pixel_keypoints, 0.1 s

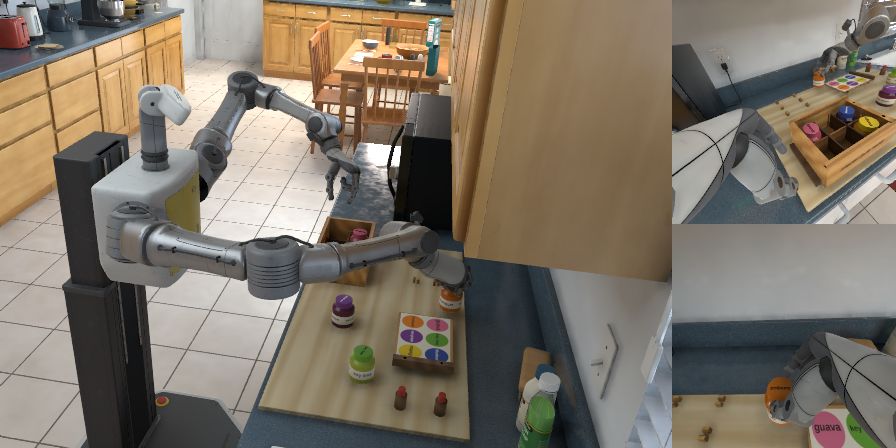R 288 146 1532, 20 50 85, 90 24 -35, 21, tips 14 24 134, 17 74 135, 7 48 75, -11 43 66. L 13 -79 1873, -19 98 6, -94 -19 27, 24, tips 14 -23 134, 16 -79 136, 7 -47 80, -11 -43 72. Base. Camera 907, 6 -89 -45

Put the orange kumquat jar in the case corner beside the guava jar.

R606530504601561503611565507t501520495i502481495m500500497r500501497 L511400500t500500500i500500499m499500500r500500500 B500500500
